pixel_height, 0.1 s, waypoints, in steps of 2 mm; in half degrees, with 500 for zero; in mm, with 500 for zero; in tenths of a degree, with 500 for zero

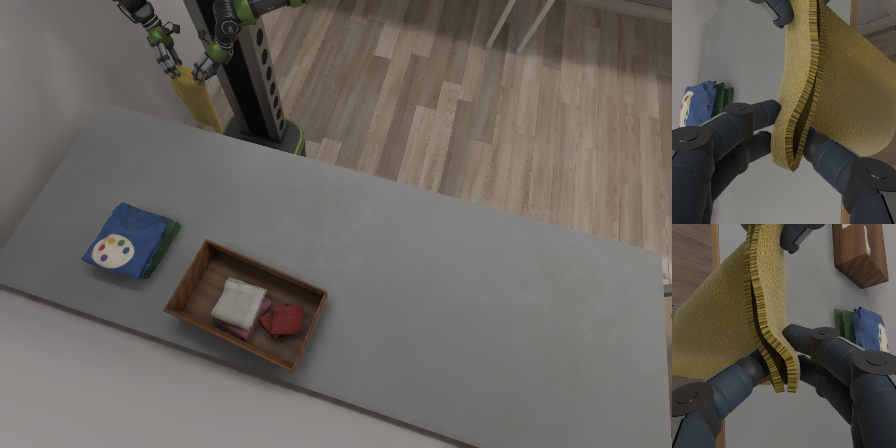R -555 853 870, 33 54 -77, -18 -77 -62, 1, tips 0 -9 147, 12 7 147, -12 10 148. L -464 853 842, -69 55 -47, 18 76 62, 2, tips 0 8 147, 12 -10 148, -12 -12 148. Base. Camera 1835, 1 94 34, 100 -1 0

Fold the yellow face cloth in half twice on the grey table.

R177076482504500499499t500515493i500489496m500488495 L202082482501500500498t500485493i500512495m500512495 B500500500
